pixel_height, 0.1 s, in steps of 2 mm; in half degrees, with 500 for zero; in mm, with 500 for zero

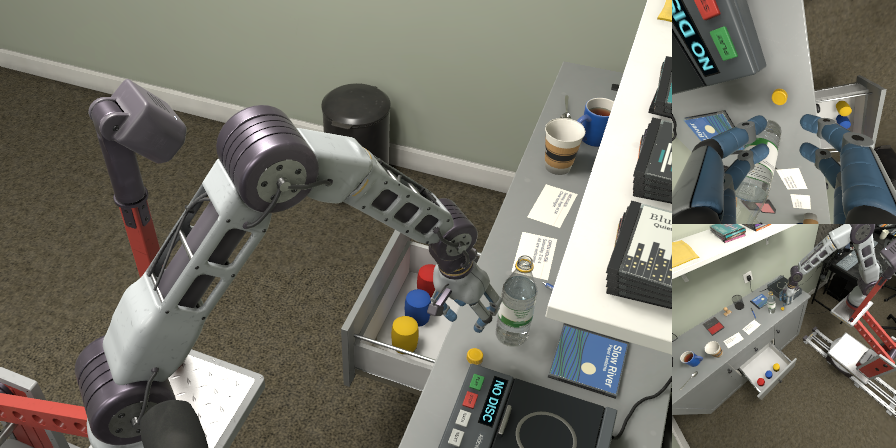R 207 1145 948, 24 96 11, -80 13 59, 36, tips 18 -26 147, 18 26 147, -18 26 147, -18 -26 147. Camera 1724, -2 69 72, 100 3 0

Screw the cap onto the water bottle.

R475332267489489518501t500500500i500500500m500500500r500500500
